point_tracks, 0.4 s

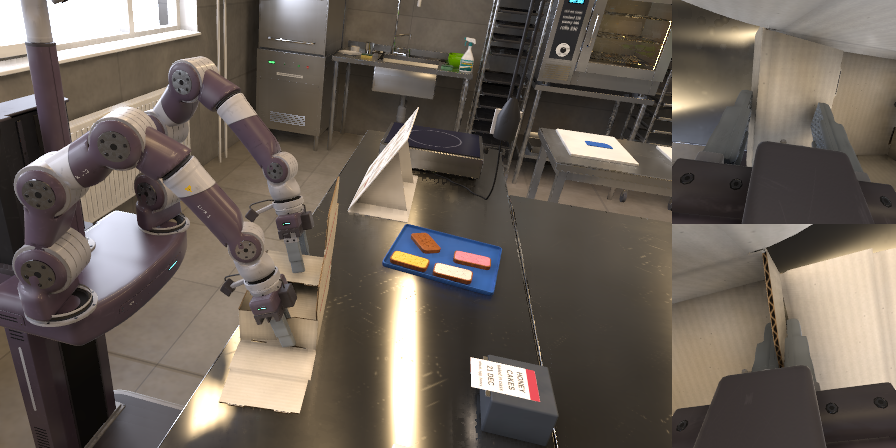R -96 229 1011, 31 87 38, -16 44 -88, 8. L -81 88 1167, 19 95 25, -13 27 -95, 57. Base. Camera 691, 9 -89 -46
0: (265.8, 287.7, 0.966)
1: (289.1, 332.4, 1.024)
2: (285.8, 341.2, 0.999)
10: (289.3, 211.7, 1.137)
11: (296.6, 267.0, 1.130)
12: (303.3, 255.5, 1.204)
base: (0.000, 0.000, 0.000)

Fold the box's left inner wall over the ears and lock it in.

0: (264.5, 291.1, 0.969)
1: (287.6, 336.9, 1.022)
2: (285.1, 343.3, 1.004)
10: (282.6, 226.4, 1.146)
11: (296.2, 278.1, 1.161)
12: (300.9, 265.0, 1.218)
